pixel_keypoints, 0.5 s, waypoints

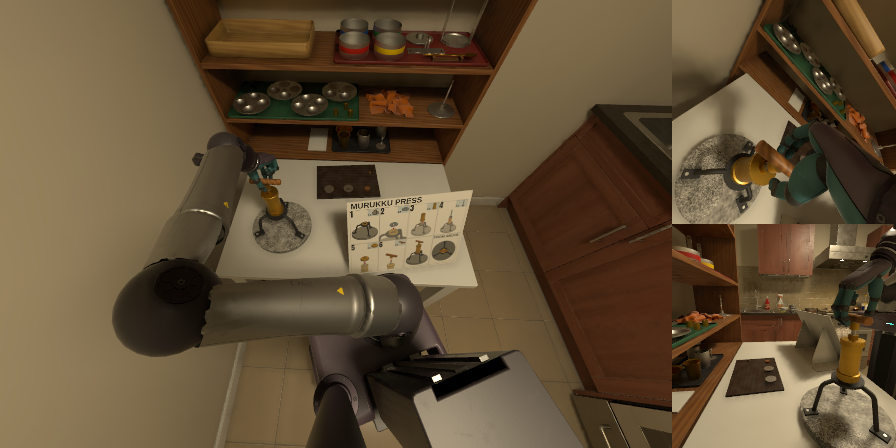R -226 -134 722, 11 57 82, 2 -82 57, 37, tips 15 21 124, 24 72 125, 6 73 125, -10 41 65, -21 39 59. Base. Camera 835, 0 -52 -85

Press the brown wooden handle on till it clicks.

R410372429424440423430409454t500483500i500517500m500517500r500500500l500500501
